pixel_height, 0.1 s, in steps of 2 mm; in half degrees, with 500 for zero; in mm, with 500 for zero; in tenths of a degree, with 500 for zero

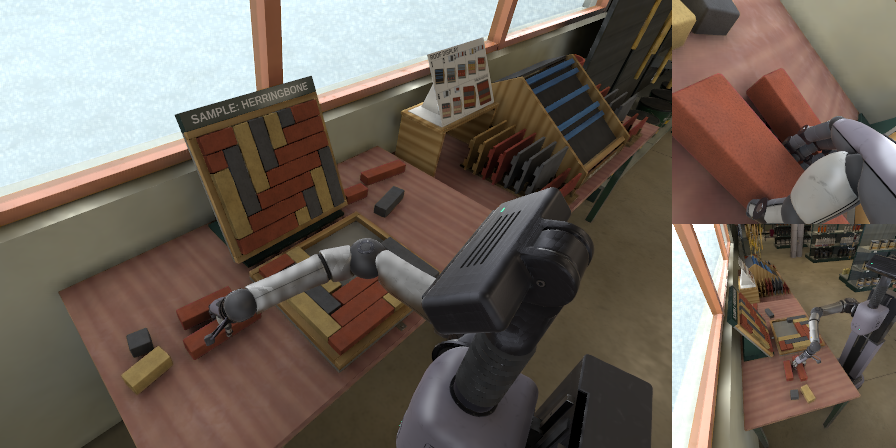R -239 891 595, 0 100 0, -67 0 74, 43, tips 12 12 105, 17 67 105, 3 68 105, -10 68 102. Base. Camera 1720, 4 66 75, 100 -6 0

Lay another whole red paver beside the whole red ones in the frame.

R221322422500500500485t502530492i500481496m500489498r500495499 B500500500
